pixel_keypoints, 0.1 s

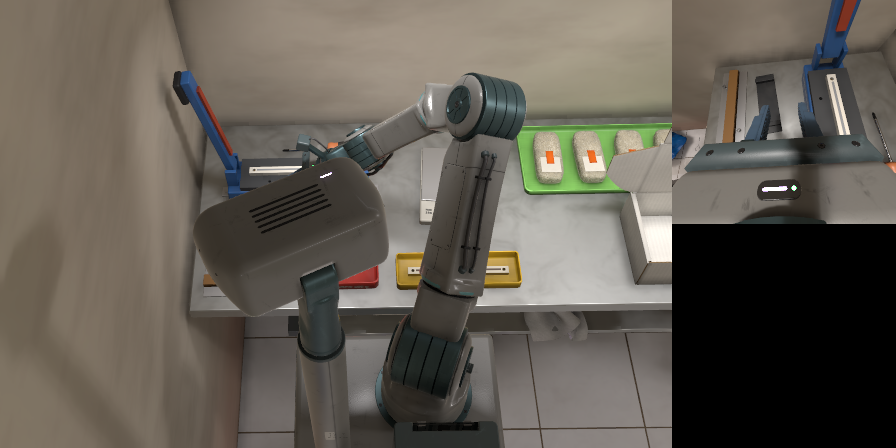R -104 -58 1643, -72 37 59, 0 -84 54, 40. Base. Camera 2315, -3 -54 -84

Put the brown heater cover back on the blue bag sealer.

R485459490442513490444476490 B500500500
